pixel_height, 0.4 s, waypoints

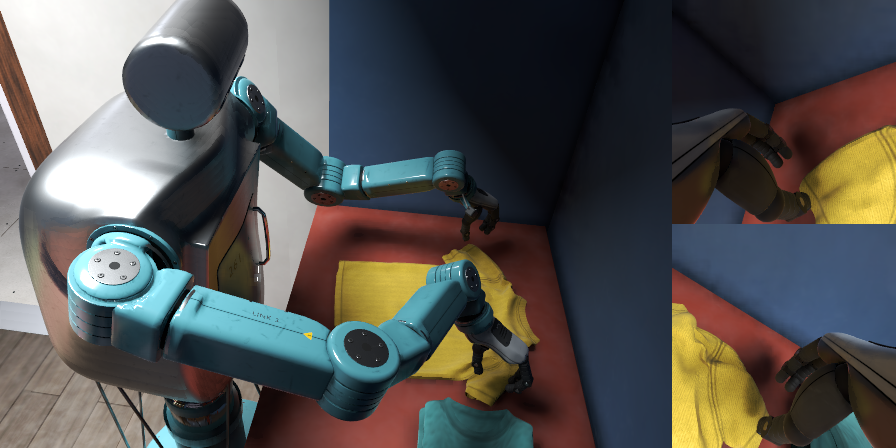R 294 819 585, -1 100 0, 89 1 -46, 43, tips 15 17 124, 21 76 126, 4 75 126. L 339 819 983, 0 100 0, -87 0 -49, 43, tips 15 -18 124, 21 -76 125, 4 -75 125. Base. Camera 886, 1 63 78, 100 -1 0

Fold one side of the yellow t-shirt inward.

R493392020500514500501t500500500i500500500m500501500 L472246020500500500501t500501500i500499500m500500500 B500500500
